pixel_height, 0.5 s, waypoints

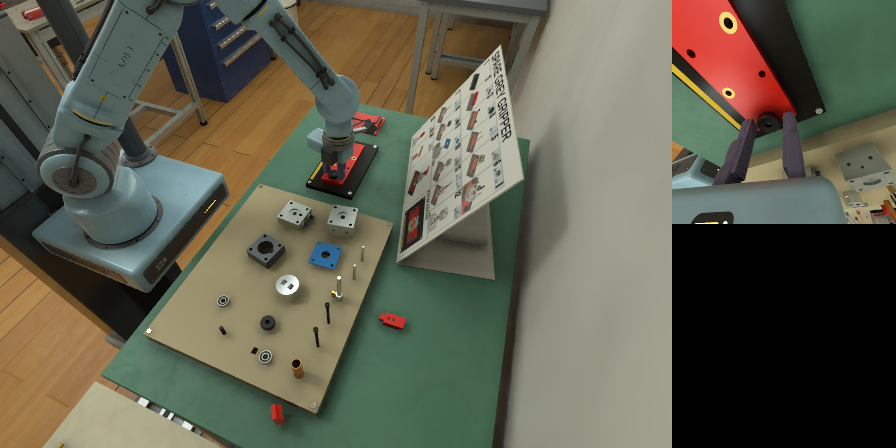R -2 582 635, 1 100 0, 79 -1 -62, 32. Base. Camera 602, -1 77 64, 100 2 0

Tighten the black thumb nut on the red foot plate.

R339169019499383501500 B500500500
